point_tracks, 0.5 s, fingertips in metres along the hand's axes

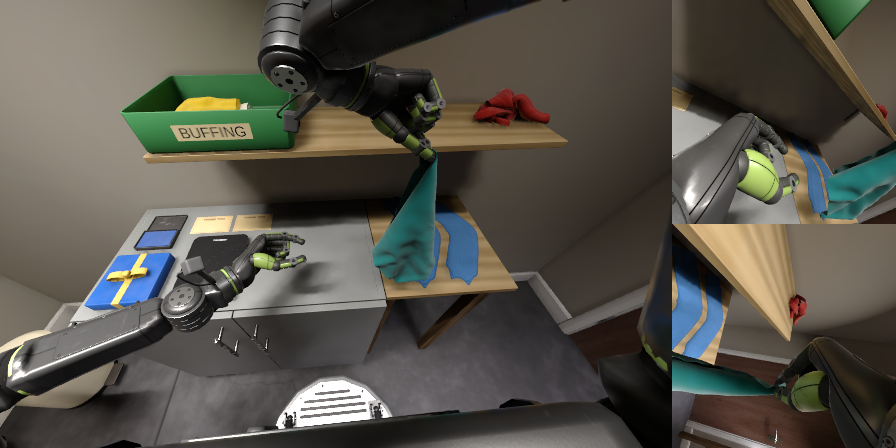R 137 -110 339, 68 70 21, 53 -67 52, 0, tips 12 41 125, 17 53 126, 6 45 63, -10 43 56, -22 42 51. L -80 57 494, 97 0 23, 16 74 -66, 16, tips 14 -25 124, 15 -69 125, 6 -43 74, -10 -40 66, -22 -39 59. Base. Camera 1379, 0 -67 -74
0: (374.9, 84.3, 0.313)
1: (423.7, 153.8, 0.334)
2: (427.9, 147.1, 0.344)
3 thumb: (0.012, 0.041, 0.125)
4 index: (0.017, 0.053, 0.126)
5 middle: (0.006, 0.045, 0.063)
6 ring: (-0.010, 0.043, 0.056)
7 little: (-0.022, 0.042, 0.051)
10: (240.2, 250.7, 0.466)
11: (299.0, 255.8, 0.482)
12: (298.1, 242.4, 0.506)
13 thumb: (0.014, -0.025, 0.124)
14 index: (0.015, -0.069, 0.125)
15 middle: (0.006, -0.043, 0.074)
16 ring: (-0.010, -0.040, 0.066)
17 little: (-0.022, -0.039, 0.059)
base: (0.000, 0.000, 0.000)

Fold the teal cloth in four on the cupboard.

0: (378.3, 90.2, 0.323)
1: (429.6, 155.4, 0.333)
2: (434.4, 148.7, 0.343)
3 thumb: (0.016, 0.055, 0.120)
4 index: (0.019, 0.038, 0.120)
7 little: (-0.021, 0.041, 0.051)
10: (243.3, 251.4, 0.465)
11: (302.1, 256.1, 0.482)
12: (301.0, 242.6, 0.505)
13 thumb: (0.015, -0.025, 0.124)
17 little: (-0.021, -0.039, 0.059)
